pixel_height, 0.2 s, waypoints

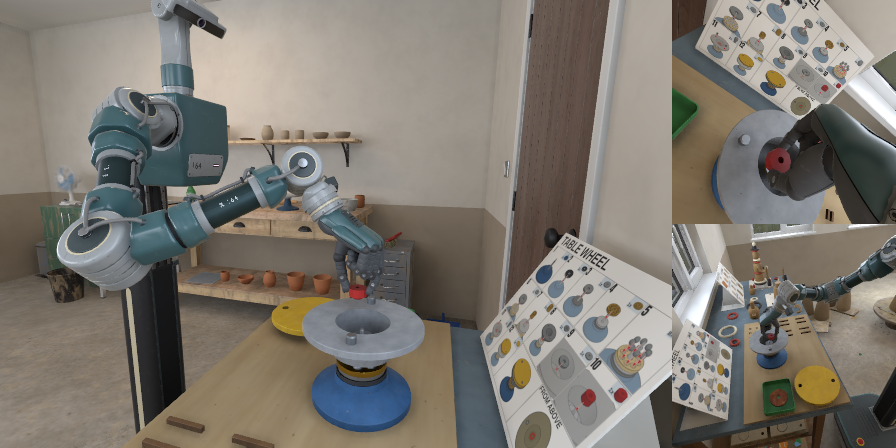R 42 205 556, -2 100 0, 95 2 -32, 15, tips 15 24 124, 15 64 125, 6 45 63, -10 42 56, -22 42 51. Base. Camera 400, 0 17 99, 100 -1 0

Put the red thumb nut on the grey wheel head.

R364303175500500500486t502519495i503482494m500500500r500500500l501499501 B500500500
